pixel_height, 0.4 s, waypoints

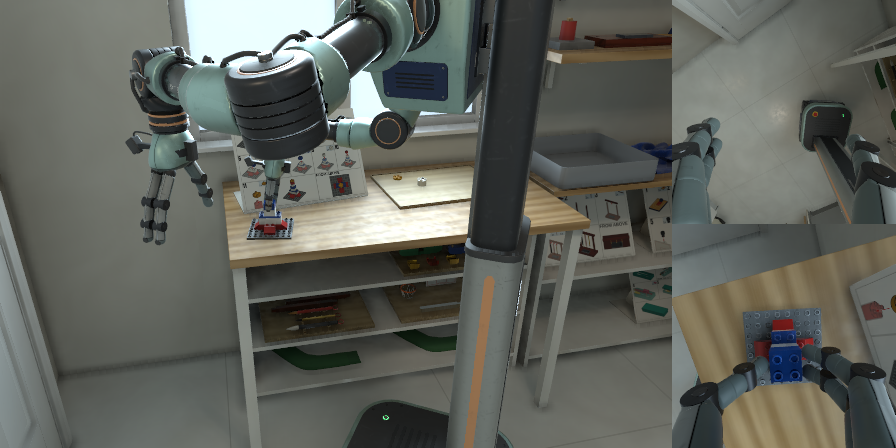R -197 629 1464, -17 98 3, 0 -3 100, 34, tips 0 -25 145, 12 26 146, -12 26 146. L -259 382 837, 0 100 0, 37 0 93, 126, tips 0 75 145, 12 -74 147, -12 -74 147. Base. Camera 717, 0 43 90, 100 1 0

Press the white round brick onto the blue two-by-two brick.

R268200095500500500519t500488501i500510501m500510501 L181215335500500500500 B500500500
